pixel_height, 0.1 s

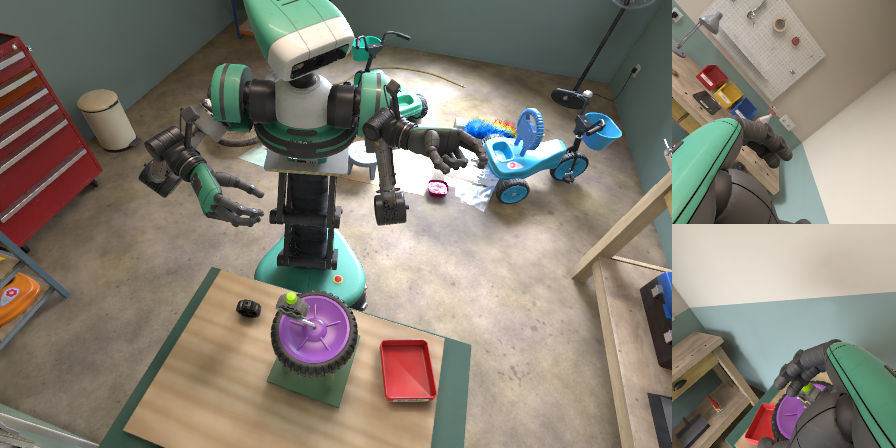R -144 551 495, 88 47 3, 7 -7 -99, 47, tips 15 15 124, 24 77 126, 6 78 125, -10 40 66, -22 39 60. L 259 457 527, 24 -3 -97, -97 10 -24, 58, tips 15 -10 124, 24 -83 126, 6 -84 125, -10 -40 66, -21 -39 60. Base. Camera 1018, 3 78 63, 100 -3 0

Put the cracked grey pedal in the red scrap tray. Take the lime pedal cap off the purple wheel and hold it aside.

R260214457497498519496t500503500i500499500m500497500r500500500l500501501 L445186537499518492490t500497500i500502500m500502500r500499500l501500500 B500500500
